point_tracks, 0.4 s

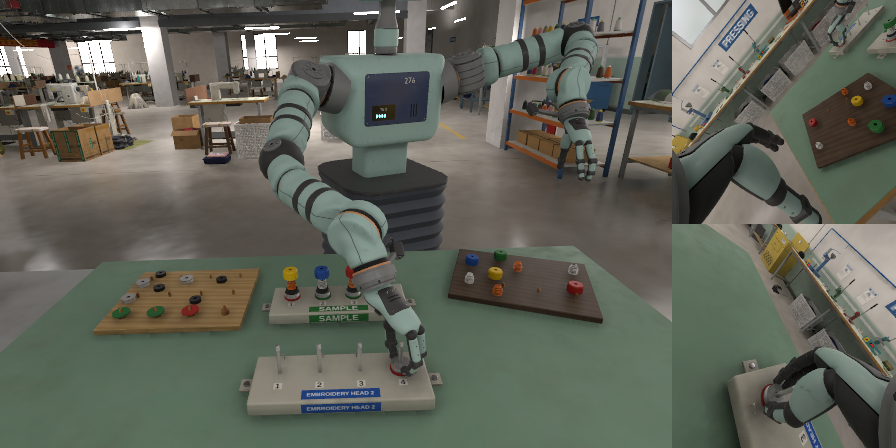R 97 200 605, 3 93 37, 51 31 -80, 21, tips 13 21 104, 20 54 105, 5 55 105. L 530 -121 919, 3 93 37, -1 -37 93, 81, tips 13 10 103, 18 -89 104, 3 -90 105. Base. Camera 457, -3 -93 -37
0: (403.8, 288.2, 0.560)
1: (392.1, 350.8, 0.621)
2: (409.9, 366.8, 0.588)
3: (0.013, 0.021, 0.104)
4: (0.020, 0.054, 0.105)
5: (0.005, 0.055, 0.105)
10: (580.7, 114.4, 0.874)
11: (559.0, 163.9, 0.966)
12: (583.4, 175.1, 0.873)
13: (0.013, 0.010, 0.103)
14: (0.018, -0.089, 0.104)
15: (0.003, -0.090, 0.105)
base: (0.000, 0.000, 0.000)

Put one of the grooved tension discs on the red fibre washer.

0: (404.4, 286.9, 0.558)
1: (392.6, 349.7, 0.620)
2: (410.5, 365.7, 0.587)
3: (0.013, 0.020, 0.104)
4: (0.020, 0.056, 0.105)
5: (0.005, 0.056, 0.105)
10: (580.8, 114.5, 0.874)
11: (559.1, 163.9, 0.966)
12: (583.5, 175.2, 0.873)
